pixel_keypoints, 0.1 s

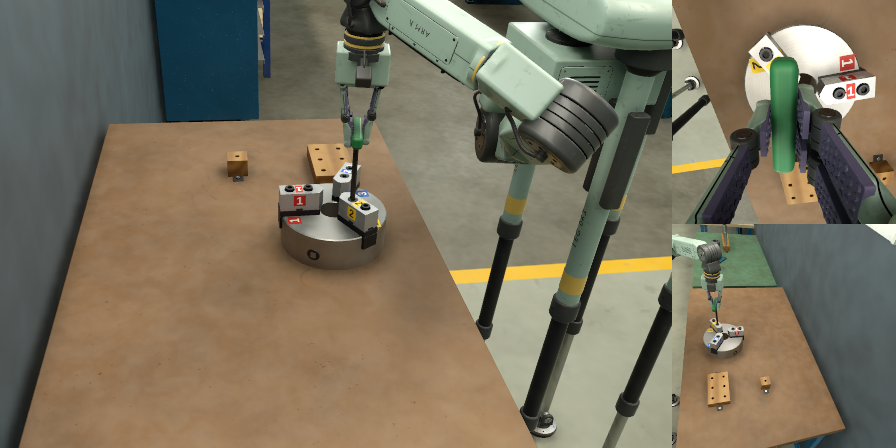R 36 -154 1094, -5 83 56, -100 -6 -1, 17. Base. Camera 1544, 5 -83 -55

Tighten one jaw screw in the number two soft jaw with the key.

R525265503526368503514367503 B500500500
